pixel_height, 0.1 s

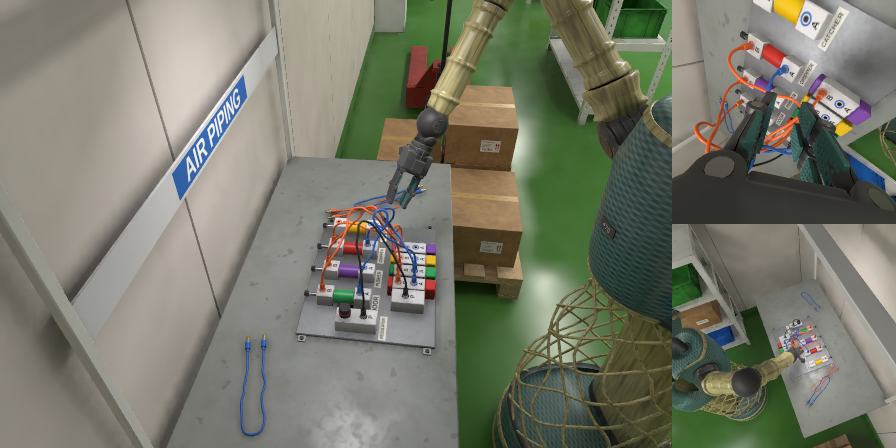R 142 874 1152, -41 85 -33, 91 42 -4, 30. Base. Camera 1078, -3 64 77, 100 4 0

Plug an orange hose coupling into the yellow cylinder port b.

R385193195516480514500 B500500500
